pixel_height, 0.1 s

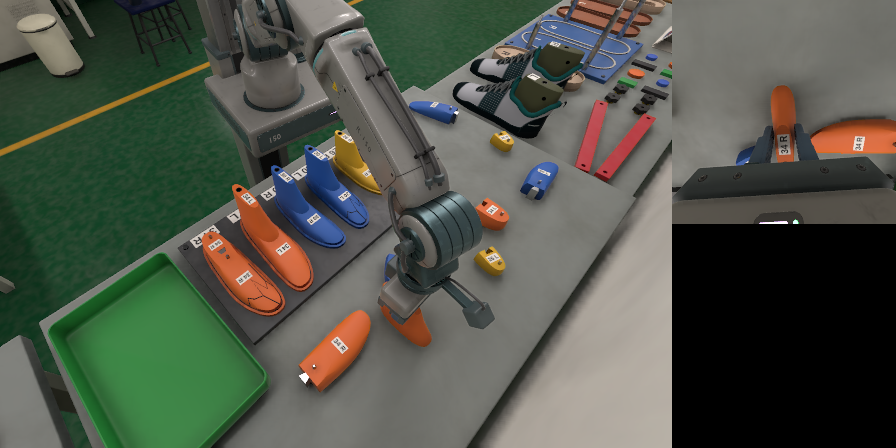R 108 525 210, 0 100 0, -72 0 -70, 29. Base. Camera 563, -1 81 59, 100 1 0

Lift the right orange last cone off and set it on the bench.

R404307034500500500520 B500500500
